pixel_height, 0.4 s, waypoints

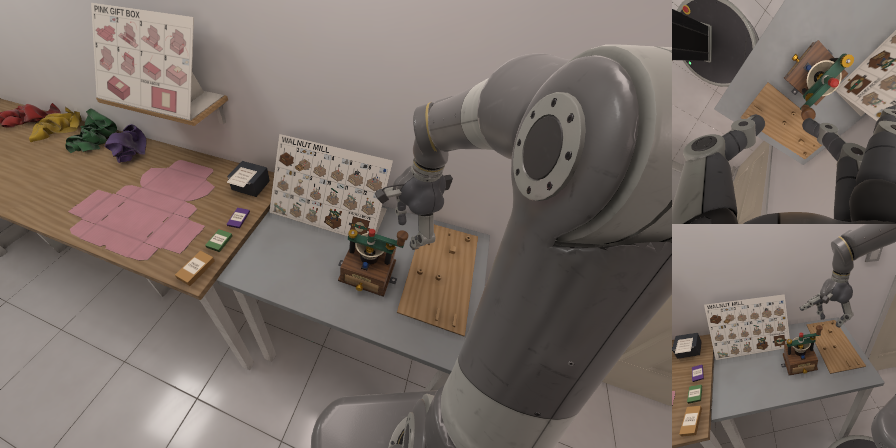R 175 574 502, -2 100 3, -27 -3 96, 51, tips 0 -39 176, 30 123 158, 0 36 178, -30 124 157. Base. Camera 900, 0 74 67, 100 0 0

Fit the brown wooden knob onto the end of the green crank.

done
